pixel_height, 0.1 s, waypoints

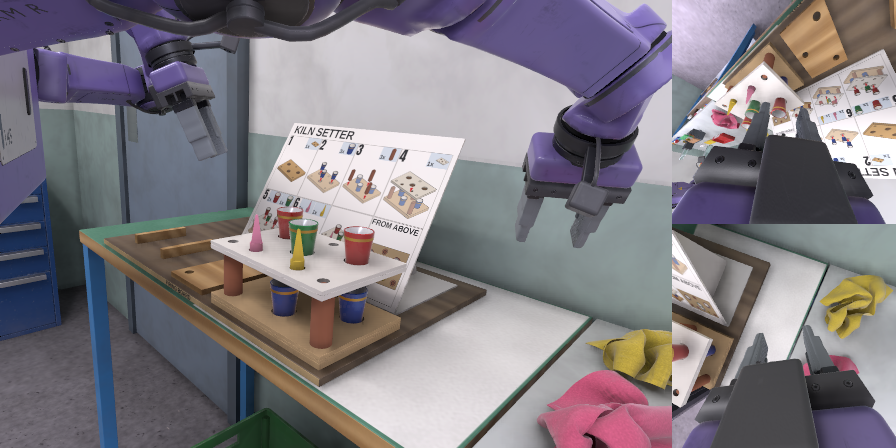R 263 121 505, 12 83 55, 98 0 -21, 52. L -187 66 677, 40 91 -3, 7 0 100, 40. Base. Camera 307, 1 25 97, 100 -6 0

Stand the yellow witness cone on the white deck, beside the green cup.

done
